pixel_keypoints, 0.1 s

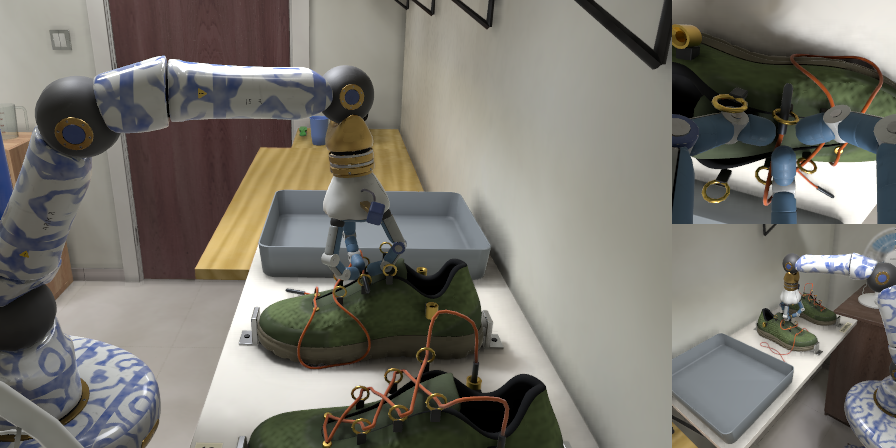R 38 71 818, 10 95 31, -96 1 28, 16, tips 0 -15 133, 15 9 132, -13 7 133. Base. Camera 1567, 1 -93 -37

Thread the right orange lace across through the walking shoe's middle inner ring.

R518447497540569496512569498t500500500i501500500m500500500 B500500500
